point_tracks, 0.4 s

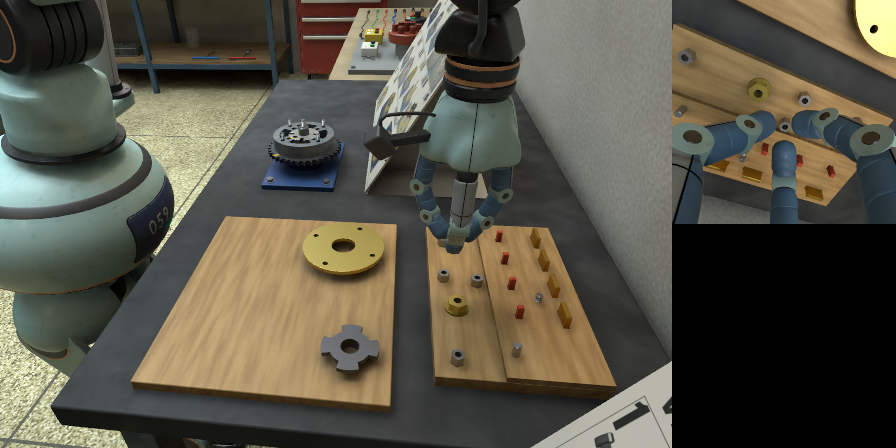R 124 8 486, 2 82 57, 22 -56 80, 14, tips 0 -15 147, 13 7 147, -13 8 147. Base. Camera 1246, -3 -82 -57
0: (471.3, 122.0, 0.417)
1: (453.5, 240.5, 0.473)
2: (454.2, 221.6, 0.500)
3: (0.000, -0.015, 0.147)
4: (0.013, 0.007, 0.147)
5: (-0.013, 0.008, 0.147)
base: (0.000, 0.000, 0.000)

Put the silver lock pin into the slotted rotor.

0: (553.7, 187.6, 0.356)
1: (515.2, 313.5, 0.413)
2: (528.1, 291.5, 0.435)
3: (0.000, -0.015, 0.146)
4: (0.014, 0.008, 0.146)
5: (-0.014, 0.008, 0.146)
